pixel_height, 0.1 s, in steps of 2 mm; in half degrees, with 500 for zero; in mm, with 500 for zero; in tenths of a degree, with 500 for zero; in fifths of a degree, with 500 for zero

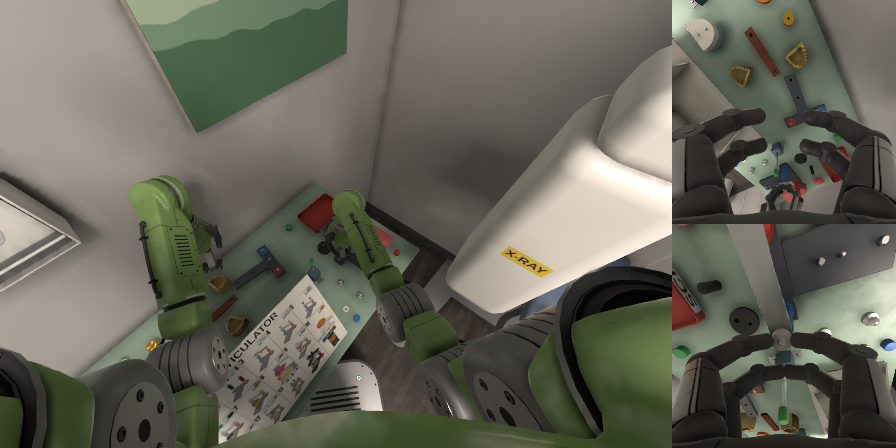R 5 776 415, -12 99 -3, 55 4 -83, 15, tips 18 -17 131, 18 14 131, -18 6 127, -18 -6 128. L -339 616 308, 0 100 1, -27 0 96, 37, tips 18 26 130, 18 -26 131, -18 -26 130, -18 26 130. Base. Head -7 56. Camera 1680, 0 83 56, 100 0 0

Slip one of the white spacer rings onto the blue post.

R337250449500500500485t500505497i500490495m500498499r500502499 L213256532500500500499t500499499i500501499m500501500r500500500 B500500500
